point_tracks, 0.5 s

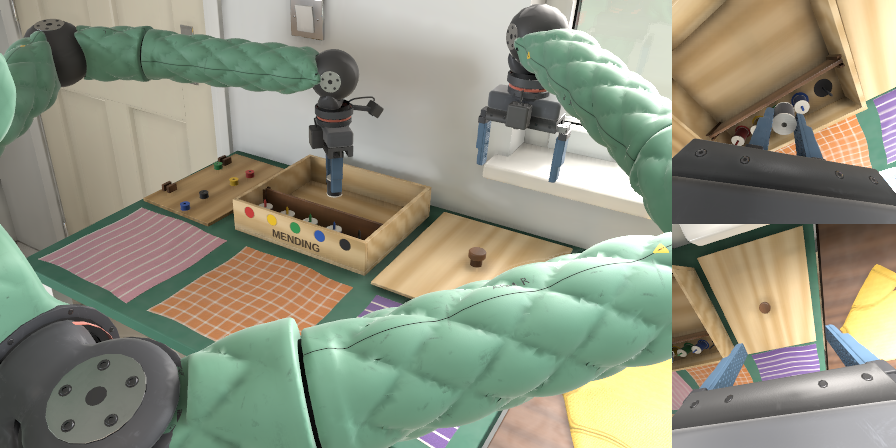R 295 -96 1055, -1 87 50, 84 27 -47, 110. L -4 -81 1243, 0 87 50, 22 48 -85, 29. Base. Camera 671, 0 -87 -50
0: (527.5, 92.6, 0.995)
1: (478.6, 155.0, 1.085)
2: (556.2, 173.5, 1.024)
10: (333.1, 121.3, 1.183)
11: (335.9, 186.1, 1.223)
12: (330.4, 175.2, 1.264)
base: (0.000, 0.000, 0.000)

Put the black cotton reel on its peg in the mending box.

0: (527.6, 92.6, 0.995)
1: (478.7, 155.1, 1.085)
2: (556.4, 173.5, 1.024)
10: (359.1, 141.3, 1.130)
11: (358.7, 207.8, 1.171)
12: (357.0, 196.9, 1.208)
